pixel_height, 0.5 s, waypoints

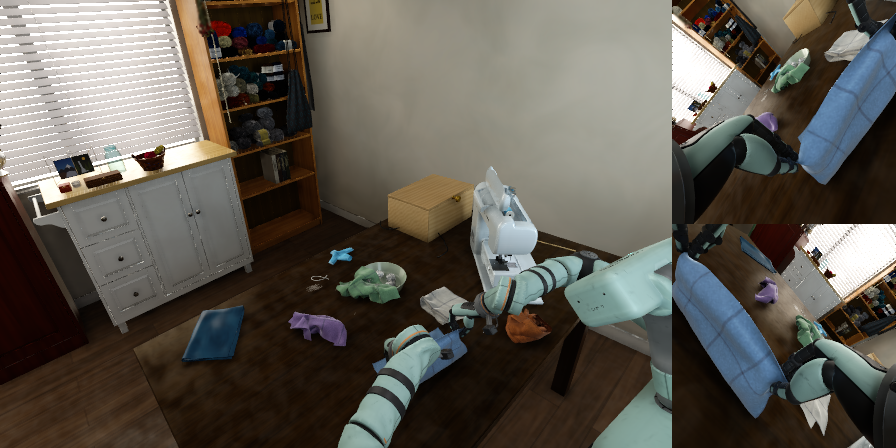R 266 739 730, -3 100 3, -69 -4 72, 0, tips 13 33 104, 18 44 104, 3 42 103. L 83 731 621, -2 100 5, 35 5 -93, 0, tips 10 -32 106, 19 -40 105, 4 -41 105. Base. Camera 845, -4 47 88, 100 8 0

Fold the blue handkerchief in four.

R453329093494503495500t501503499i500498499m500500500 L388360100497499499500t503484495i498507497m500503498 B500500500
